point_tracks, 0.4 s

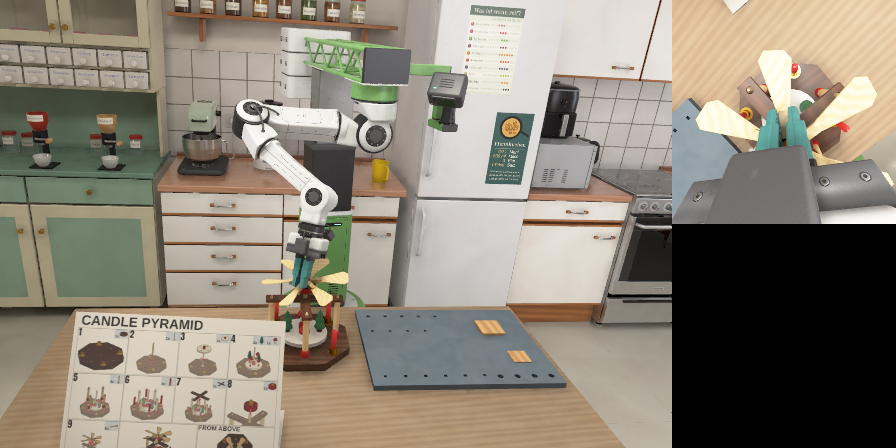R -93 151 1335, -21 98 4, -90 -21 37, 11. Base. Camera 834, 6 -93 -36
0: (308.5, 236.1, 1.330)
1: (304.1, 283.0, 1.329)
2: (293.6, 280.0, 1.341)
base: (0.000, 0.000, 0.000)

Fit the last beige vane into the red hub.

0: (312.4, 234.3, 1.352)
1: (303.3, 279.8, 1.332)
2: (296.4, 277.9, 1.340)
